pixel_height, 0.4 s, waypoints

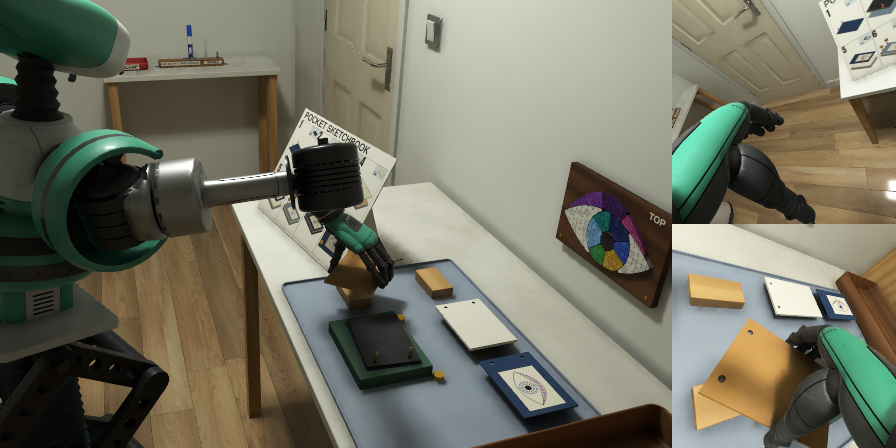R 72 679 1126, 3 100 3, 93 -2 -37, 96, tips 4 -9 122, 23 105 122, 3 105 122, -15 104 118, -30 108 100. L -550 385 1506, 0 100 0, -69 0 -72, 96, tips 15 12 123, 21 -106 124, 4 -106 125, -13 -107 122, -28 -104 102. Base. Camera 771, 2 45 89, 100 -3 0

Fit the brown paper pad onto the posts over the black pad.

R366283092499599500488t500509502i500497501m500497500r500496501l500502499 L095072387 B500500500
